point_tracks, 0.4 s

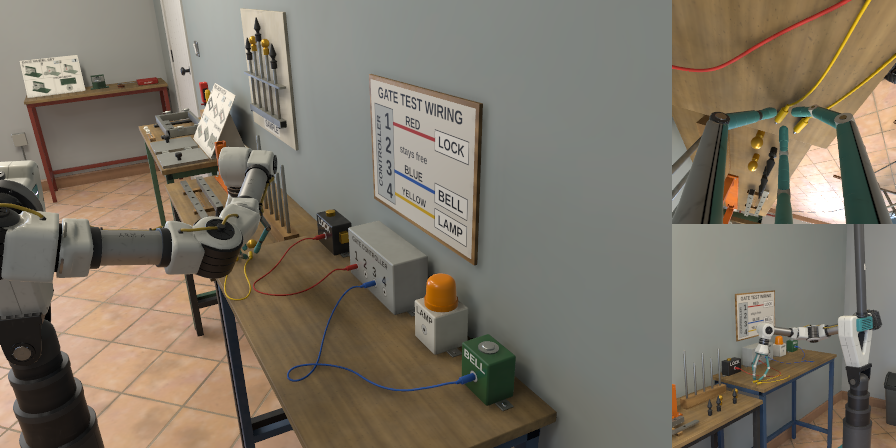R -245 75 1625, 2 78 63, -99 12 -12, 26, tips 0 -20 200, 17 10 200, -17 9 200. Base. Camera 720, -7 -92 -39
0: (242.5, 216.0, 1.549)
1: (255.9, 248.6, 1.627)
2: (239.3, 250.6, 1.622)
3: (0.000, -0.020, 0.200)
4: (0.017, 0.010, 0.200)
5: (-0.017, 0.009, 0.200)
base: (0.000, 0.000, 0.000)

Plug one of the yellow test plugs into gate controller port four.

0: (243.0, 222.0, 1.555)
1: (256.4, 254.2, 1.633)
2: (239.8, 256.2, 1.628)
3: (0.000, -0.019, 0.200)
